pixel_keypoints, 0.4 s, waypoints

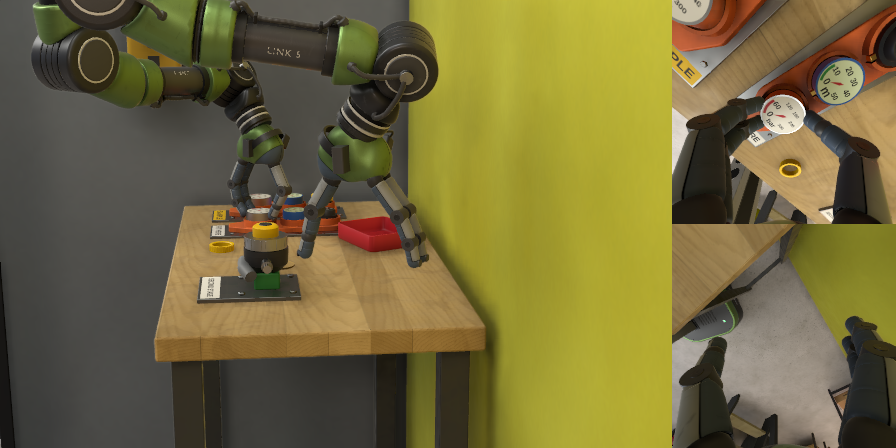R 29 30 1346, 7 97 23, 90 4 -43, 126, tips 0 -75 146, 12 74 147, -12 74 147. L -136 -26 2001, -3 97 26, 82 17 -55, 40, tips 0 29 144, 12 -28 146, -12 -28 146. Base. Camera 481, -1 -97 -23

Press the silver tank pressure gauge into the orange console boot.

R517390500469532500579541500 L423373498437476497409468499t500504500i500496500m500496500 B500500500
